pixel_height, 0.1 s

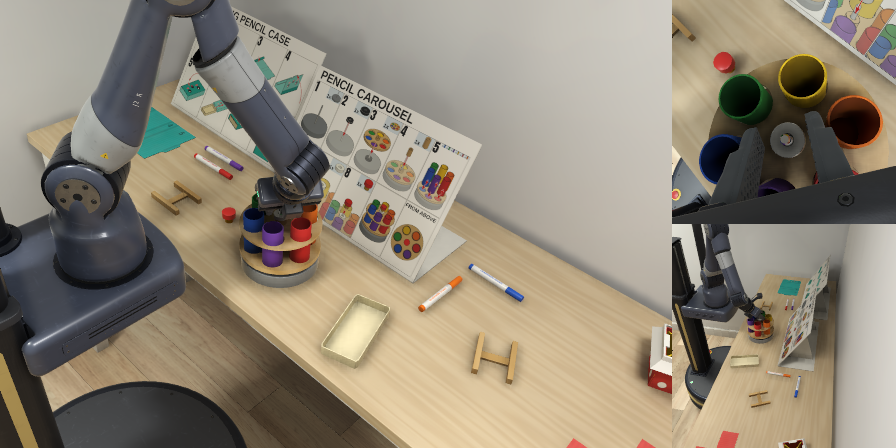R -49 767 980, -17 81 57, 96 0 28, 36. Base. Camera 907, 5 63 77, 100 -7 0

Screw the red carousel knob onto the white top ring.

R276193163496499499499 B500500500
